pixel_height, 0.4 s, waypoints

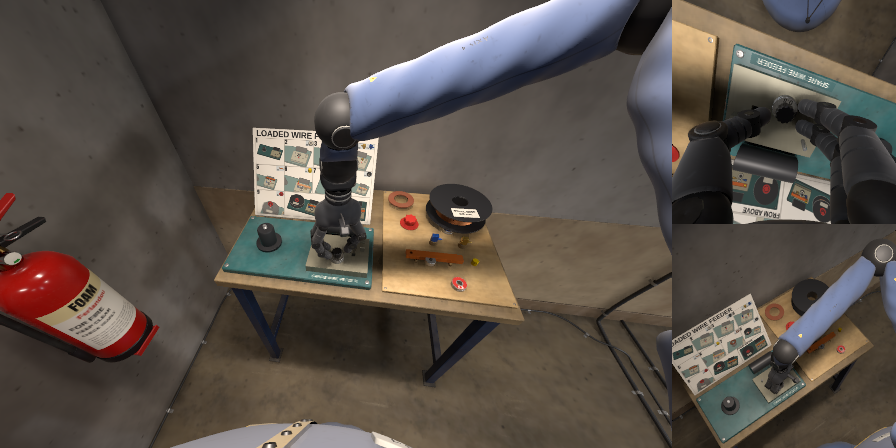R 3 531 435, -1 100 -1, -99 -1 -12, 34, tips 0 -29 176, 15 28 178, -15 27 178. Camera 613, 0 71 71, 100 0 0

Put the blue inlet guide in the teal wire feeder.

R356236111500499500496t500502500i500498500m500499500
